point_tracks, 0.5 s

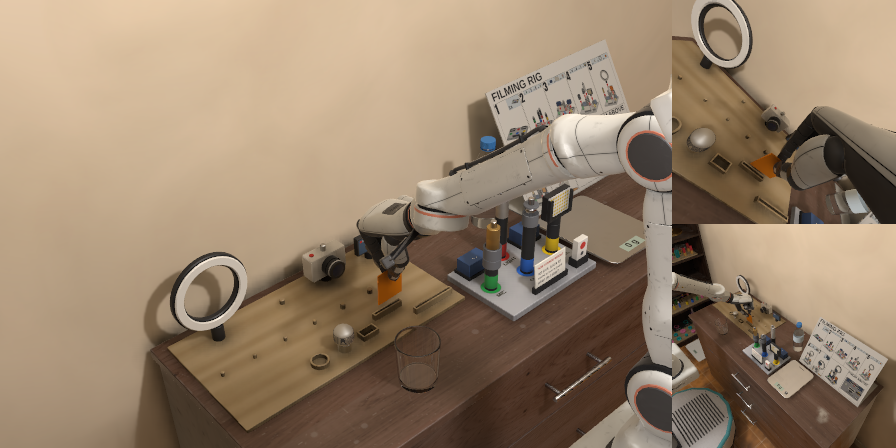R 101 86 1569, 14 67 73, -64 -50 58, 0, tips 21 58 176, 23 76 178, 9 63 90, -14 60 80, -31 59 73. Base. Camera 1862, -7 -83 -55
0: (382.7, 226.2, 1.482)
1: (392.5, 271.3, 1.564)
2: (385.3, 265.7, 1.575)
3: (0.021, 0.058, 0.176)
4: (0.023, 0.076, 0.178)
5: (0.009, 0.063, 0.090)
6: (-0.014, 0.060, 0.080)
7: (-0.031, 0.059, 0.073)
base: (0.000, 0.000, 0.000)

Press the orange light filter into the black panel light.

0: (425.2, 176.7, 1.468)
1: (434.7, 224.5, 1.550)
2: (427.1, 219.3, 1.561)
3: (0.025, 0.083, 0.165)
4: (0.029, 0.050, 0.166)
5: (0.009, 0.063, 0.089)
6: (-0.015, 0.061, 0.080)
7: (-0.030, 0.059, 0.073)
